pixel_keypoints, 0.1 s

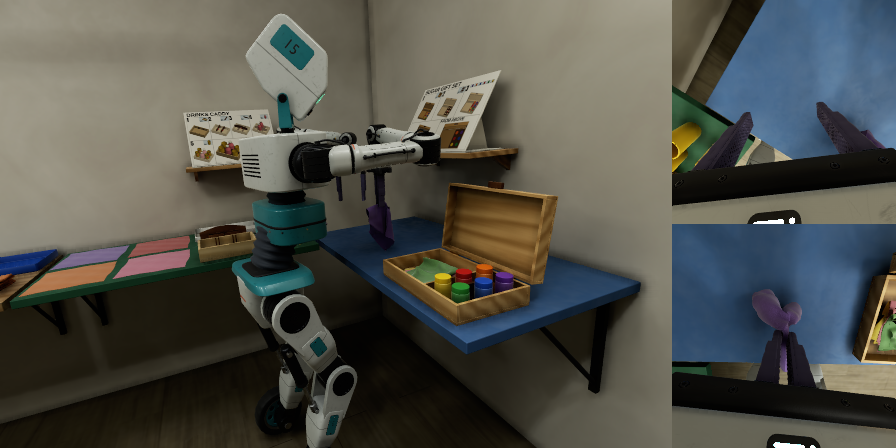R 169 -79 1313, 7 97 23, 26 21 -94, 10. L 73 -118 1566, 8 97 23, 92 2 -39, 100. Base. Camera 1234, -8 -97 -23

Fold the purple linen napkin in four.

R545422482545470478547471486 B500500500
